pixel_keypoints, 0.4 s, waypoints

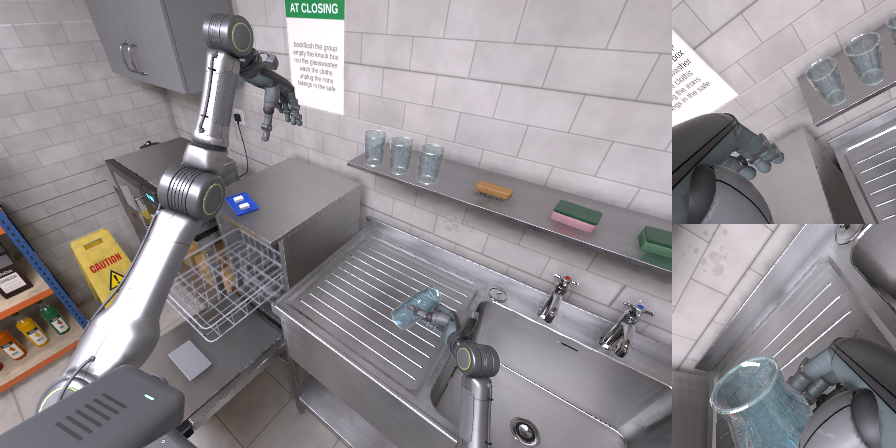R 258 255 967, -72 -27 63, 64 6 76, 63, tips 17 16 148, 24 97 149, 4 96 149, -15 95 144, -33 93 130. L -143 -256 825, 1 81 59, -49 52 -70, 114, tips 18 13 147, 25 -124 148, 5 -124 149, -15 -125 145, -33 -123 122. Camera 913, -1 -81 -59

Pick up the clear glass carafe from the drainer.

R669741369629683377632686376t502530495i500484498m501490498r500496500l500501500 L440282498429367499460344499
